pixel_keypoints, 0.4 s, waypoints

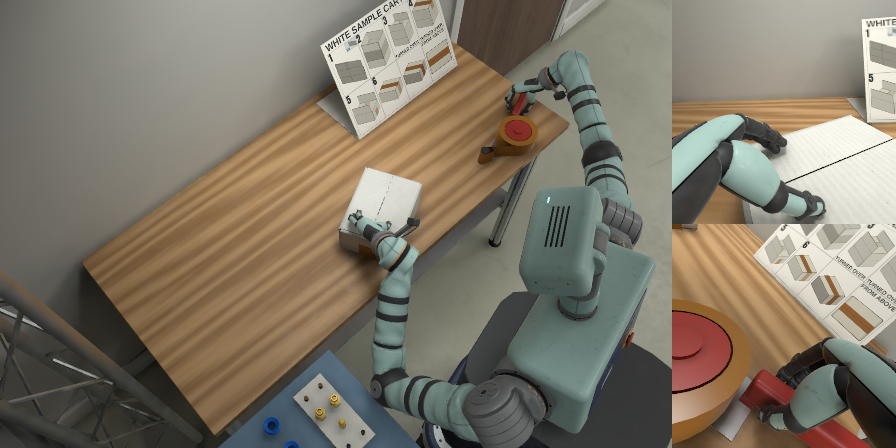R 525 -331 1760, -8 68 73, -90 -36 24, 20, tips 13 21 105, 18 53 106, 4 53 106. L 94 -9 1504, 23 -20 95, 92 37 -14, 64, tips 18 -4 106, 17 -81 106, 5 -80 105. Base. Camera 1419, -4 -49 -87

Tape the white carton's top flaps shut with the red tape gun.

R690276501682331502674328499t502526490i499483493m500490496 L528508504554505503520484504t495504499i500500500m498500501 B500500500
